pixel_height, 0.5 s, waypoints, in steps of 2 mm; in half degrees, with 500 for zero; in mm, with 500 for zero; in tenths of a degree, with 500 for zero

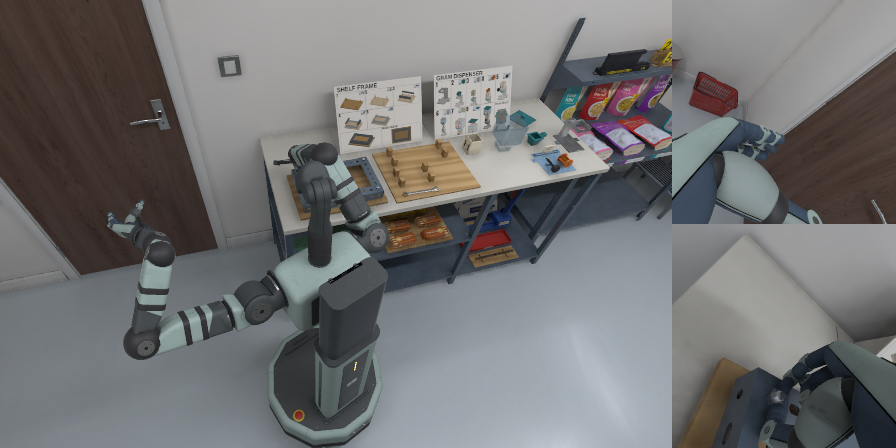R -111 1200 1274, -1 100 -2, 8 2 100, 4, tips 12 26 90, 16 47 91, 6 38 53, -8 36 47. L -568 899 777, -24 5 97, 91 -34 24, 81, tips 13 10 103, 18 -89 104, 3 -89 105, -11 -90 102. Base. Camera 2081, 3 77 64, 100 -4 0

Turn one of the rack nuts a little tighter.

R298171440499500499512t498491501i499508501m500500500r500500500 L125208591500500500500 B500500500
